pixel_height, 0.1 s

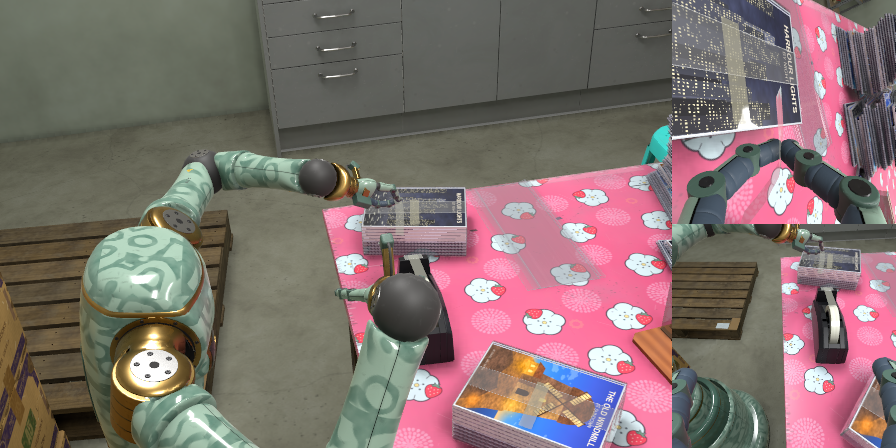R 12 559 725, -12 50 86, 99 -2 15, 83, tips 0 -49 96, 0 49 97. L 57 736 1214, 80 51 33, 59 -77 -23, 0, tips 0 2 96, 0 -5 96. Camera 873, -4 54 84, 100 7 0

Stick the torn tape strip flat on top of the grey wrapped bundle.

R380285315500500500500 L403193137514512502500t500494497i500512494
